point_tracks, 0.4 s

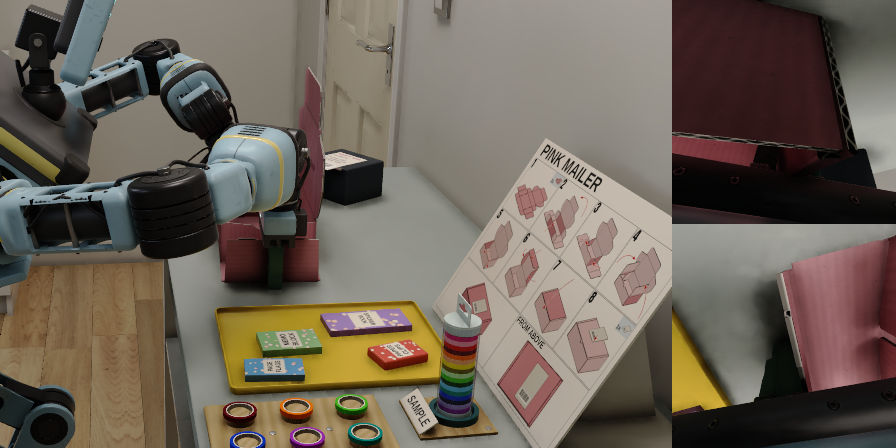R -95 88 1516, -5 95 31, -14 -31 94, 0. L -126 -37 1825, 50 76 42, -13 -41 90, 13. Base. Camera 599, 5 -94 -33
0: (276.2, 205.7, 1.479)
1: (274.5, 282.2, 1.507)
2: (273.4, 277.5, 1.526)
10: (232.6, 152.3, 1.775)
11: (267.0, 199.7, 1.840)
12: (268.1, 206.7, 1.810)
base: (0.000, 0.000, 0.000)

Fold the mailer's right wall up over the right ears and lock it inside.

0: (276.0, 205.9, 1.485)
1: (274.3, 282.2, 1.512)
2: (273.2, 277.4, 1.531)
10: (232.5, 156.8, 1.775)
11: (267.7, 203.0, 1.841)
12: (268.9, 209.7, 1.814)
